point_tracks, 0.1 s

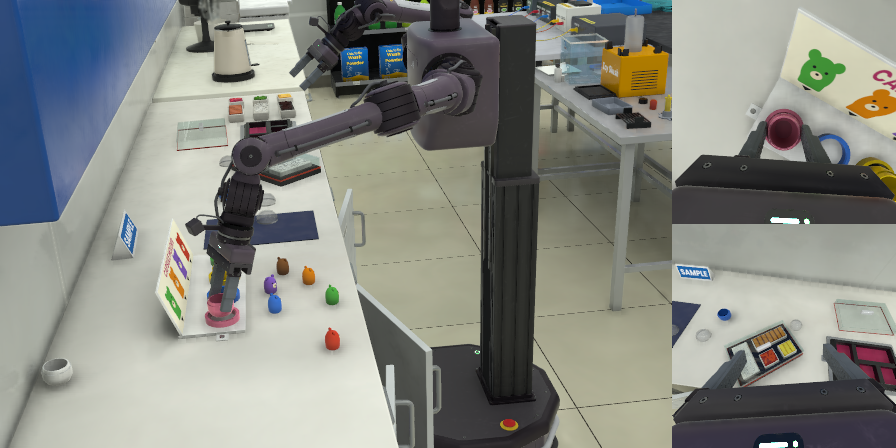R -105 -416 2437, -70 70 14, -28 -46 84, 110. L -222 145 1632, -23 95 23, -50 -31 81, 48. Base. Camera 1664, -6 -92 -39
0: (327.7, 47.3, 2.420)
1: (304.2, 85.1, 2.382)
2: (292.9, 70.8, 2.492)
10: (232.0, 239.7, 1.605)
11: (212.8, 292.0, 1.660)
12: (226.5, 305.6, 1.605)
base: (0.000, 0.000, 0.000)

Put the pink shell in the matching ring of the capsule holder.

0: (327.6, 47.3, 2.420)
1: (304.1, 85.2, 2.382)
2: (292.8, 70.9, 2.491)
10: (232.8, 244.7, 1.612)
11: (213.9, 297.3, 1.663)
12: (226.5, 309.8, 1.612)
